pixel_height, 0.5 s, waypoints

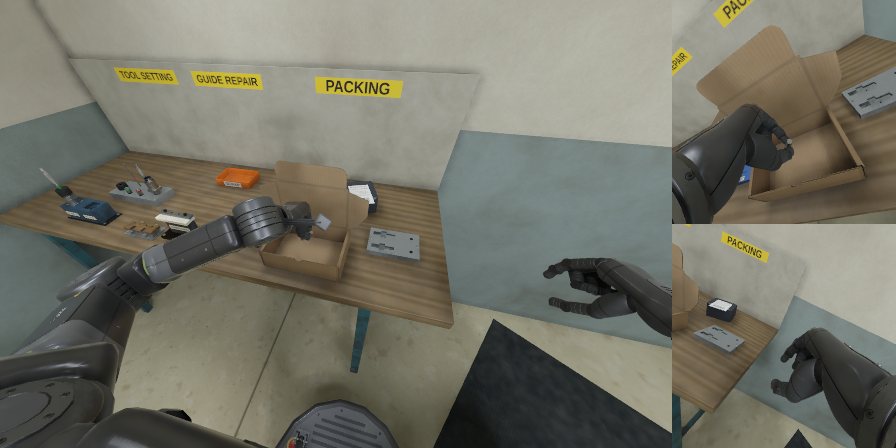R 387 359 211, -24 87 43, 15 -41 90, 19, tips 15 23 125, 15 70 126, 6 44 74, -10 40 66, -21 39 60. L -77 421 409, 14 97 19, -11 20 -97, 0, tips 15 -38 124, 16 -57 125, 7 -45 63, -11 -43 56, -22 -42 51. Base. Head 14 42. Camera 560, 0 69 72, 100 1 0

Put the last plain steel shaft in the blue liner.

R554287202500500500501t500500500i500500500m500500500r500500499l500500500 L252226117504502548500t501490497i502509497r500500500l500500500
